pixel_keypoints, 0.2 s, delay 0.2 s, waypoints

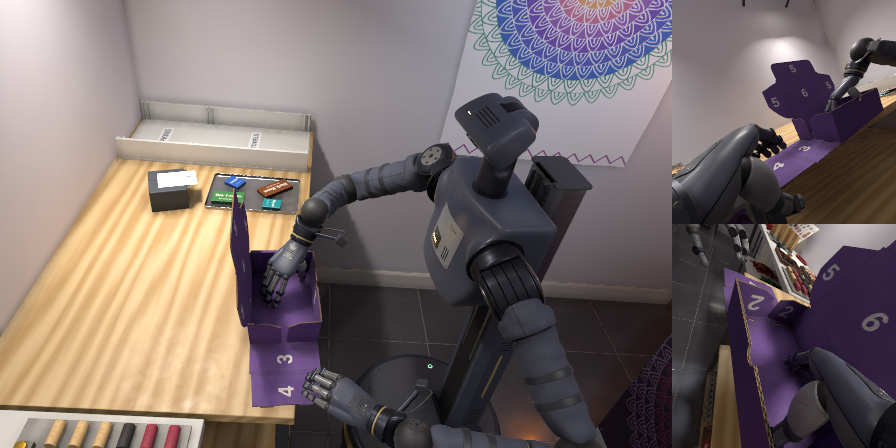R -124 175 1315, -12 79 61, -58 44 -69, 96, tips 15 -11 123, 22 106 124, 4 105 126, -13 107 122, -28 103 103. L -18 353 1084, -52 17 83, 66 70 27, 70, tips 15 -5 125, 21 -89 126, 4 -89 125, -12 -90 121, -28 -91 108. Base. Camera 1834, 9 -78 -62

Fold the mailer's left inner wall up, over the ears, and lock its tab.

R453552505466584505437620508t502503500i499500500m498502501r500500500l500501499 L534796514499799499481763490t500500500i501500500m500498500r500499500l500500500 B500500500
